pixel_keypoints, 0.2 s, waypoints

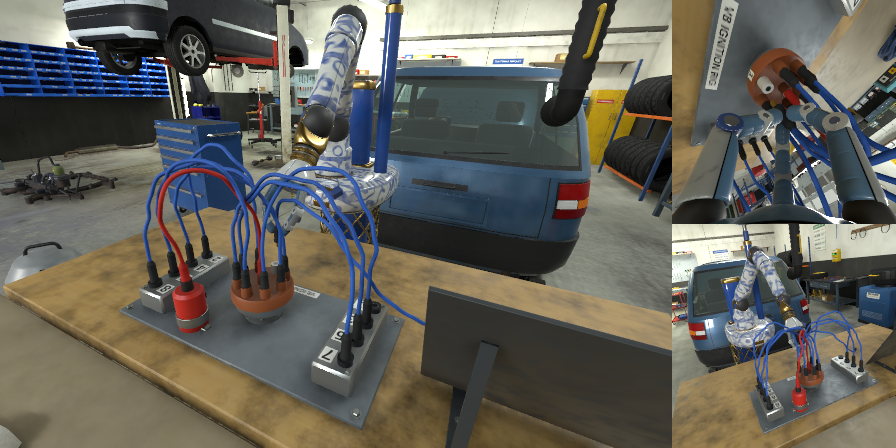R -116 11 624, -30 94 -18, -33 -28 -90, 9, tips 0 -11 143, 13 5 145, -13 5 145. Base. Camera 432, 3 -92 -39

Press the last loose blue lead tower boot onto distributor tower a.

R460439503445519494439516507t500501499i480498489m519495489 B500500500
